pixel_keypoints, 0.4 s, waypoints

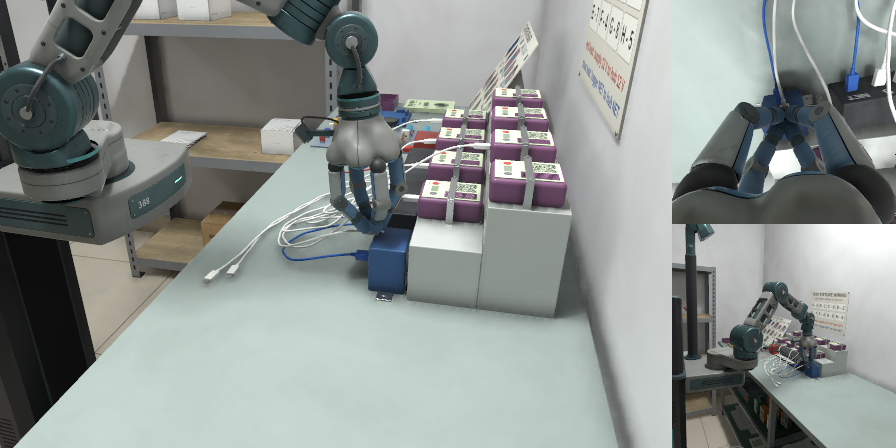R 55 -6 878, 13 91 38, 94 -24 25, 4, tips 0 -12 158, 15 0 159, 0 10 157, -9 0 158. Base. Camera 1276, -1 -90 -44

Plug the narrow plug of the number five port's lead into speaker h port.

R526379501529496502541491500t500504497i493500496m500488493r514500492
